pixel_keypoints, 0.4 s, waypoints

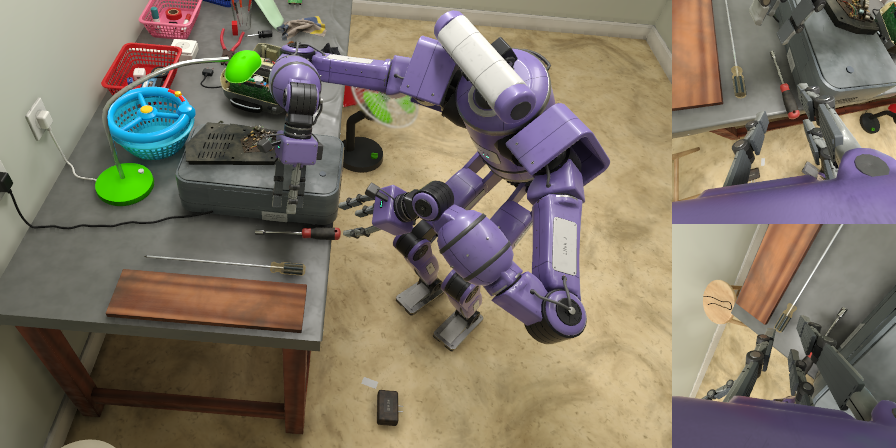R -110 -52 1304, -14 91 39, -29 -41 87, 27. L 42 -7 1318, -64 16 75, 16 -93 34, 50. Camera 1141, 6 -65 -75

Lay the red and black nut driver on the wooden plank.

R455437527446497560446476551 L527469550500473551498510548
